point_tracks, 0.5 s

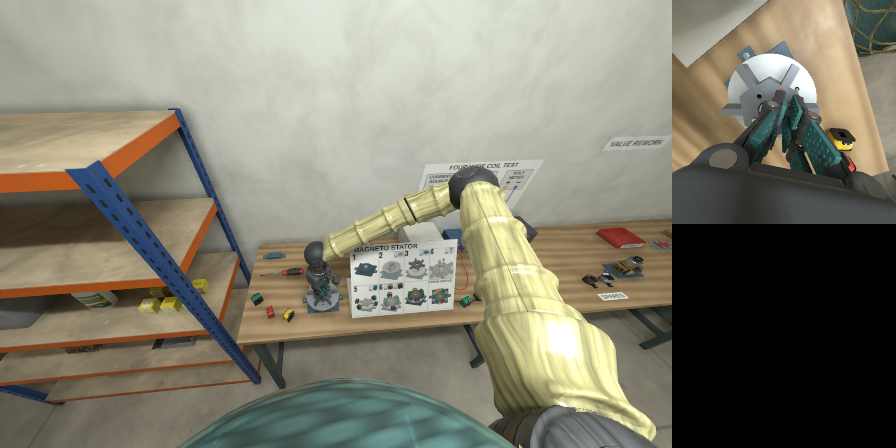R -62 272 897, 0 75 66, -68 49 -55, 7. Base. Camera 884, 0 -75 -66
0: (317.8, 273.1, 0.817)
1: (321.8, 288.8, 0.904)
2: (317.0, 293.3, 0.889)
base: (0.000, 0.000, 0.000)

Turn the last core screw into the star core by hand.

0: (320.7, 272.4, 0.821)
1: (324.4, 290.8, 0.899)
2: (319.5, 290.2, 0.901)
